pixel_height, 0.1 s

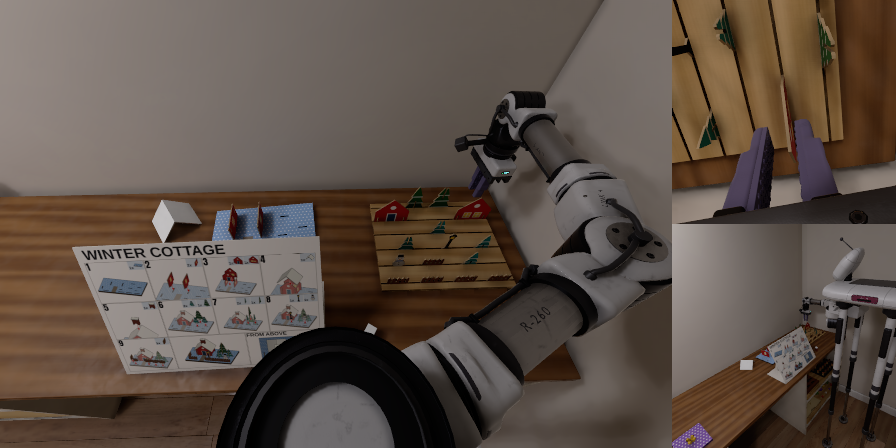R 366 532 520, -1 100 -1, -10 1 100, 18. Base. Head 0 53. Camera 671, 0 80 61, 100 0 0

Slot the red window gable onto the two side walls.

R482189133500507500500 B500500500
